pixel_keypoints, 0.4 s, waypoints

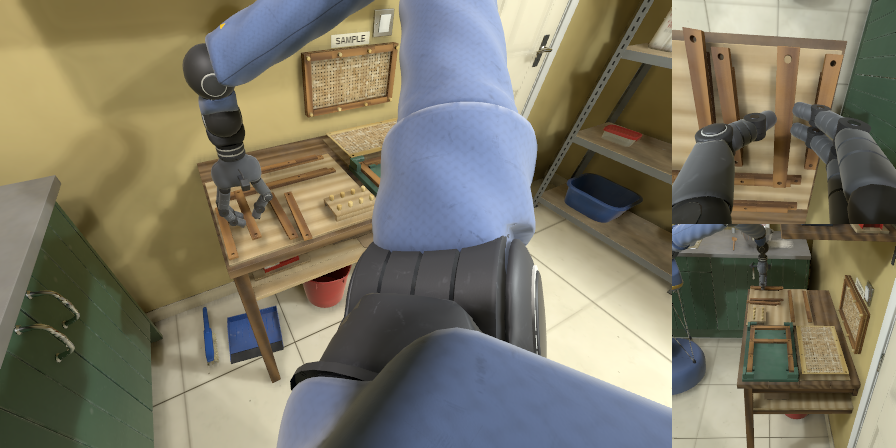R -233 -24 788, 0 74 68, -90 29 -32, 19, tips 0 -21 176, 15 20 177, -15 20 177. Base. Head -63 42. Camera 583, 0 -74 -67

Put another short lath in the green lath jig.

R461392554469449546460452552t500513495i500491497m500490497 B500500500
